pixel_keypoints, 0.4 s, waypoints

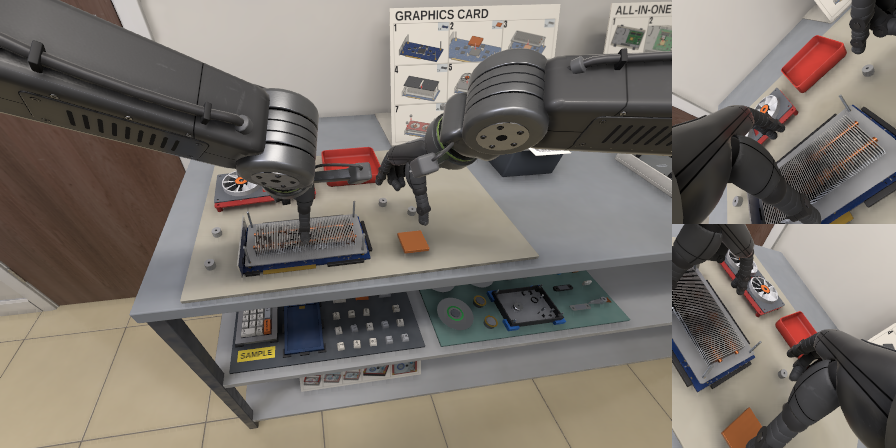R 97 -40 449, 0 71 70, -48 -62 62, 78, tips 12 -15 101, 15 92 103, 3 58 94, -11 64 98, -23 76 89. L -52 -16 453, 0 71 70, 15 70 -70, 81, tips 13 11 103, 20 -89 104, 5 -90 105, -8 -34 55, -18 -33 51. Base. Camera 387, 0 -71 -71

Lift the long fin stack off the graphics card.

R577349500579484513547439489t500505502i498497501m501478470r502469458l505457465 Lt500501500i500500500m500500500r500500500l500500499 B500500500
